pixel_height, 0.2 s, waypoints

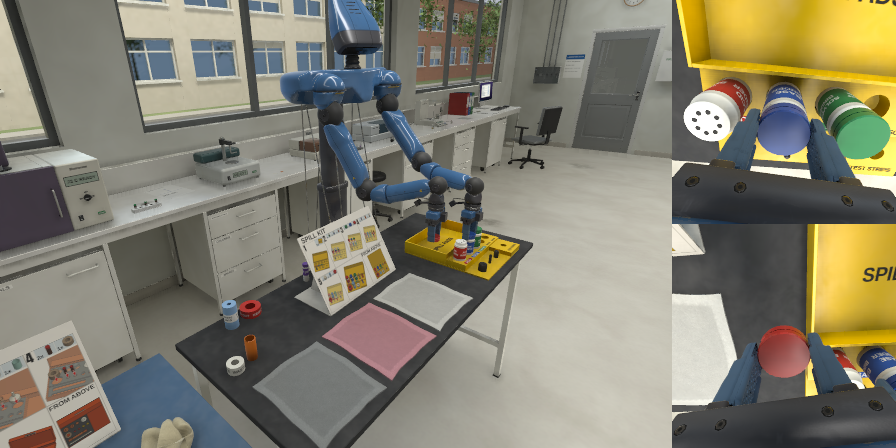R 393 685 1446, 0 100 0, 56 0 83, 51. L 565 711 1508, 0 100 -1, 74 0 68, 51. Base. Camera 832, -1 39 92, 100 3 0

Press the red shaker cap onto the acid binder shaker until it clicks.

R433235148500500500490 L468233123500500500490 B500500500
